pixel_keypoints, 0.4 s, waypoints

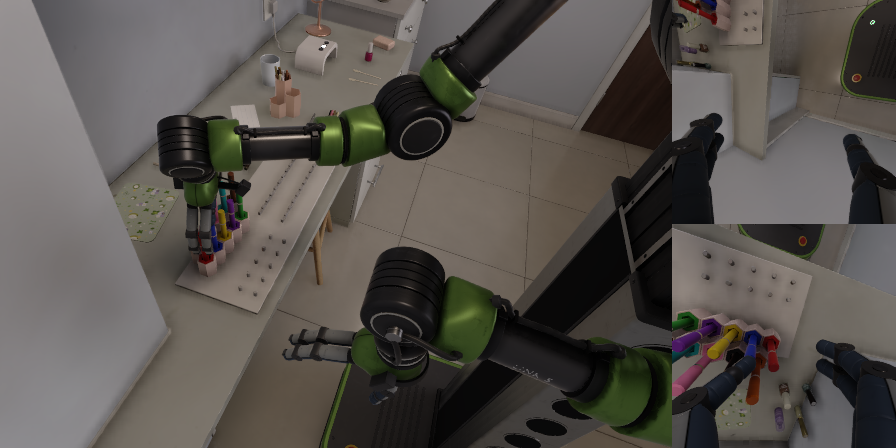R -247 15 802, -11 76 64, 4 64 -76, 65, tips 0 -39 144, 12 43 147, -12 43 147. L 2 209 591, -54 44 72, 78 57 24, 126, tips 0 75 145, 12 -74 147, -12 -74 147. Base. Camera 785, 11 -66 -75

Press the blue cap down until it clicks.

R353434462366492471355543451t500487503i500500500m500500500 L551691502537755501457679502 B500500500
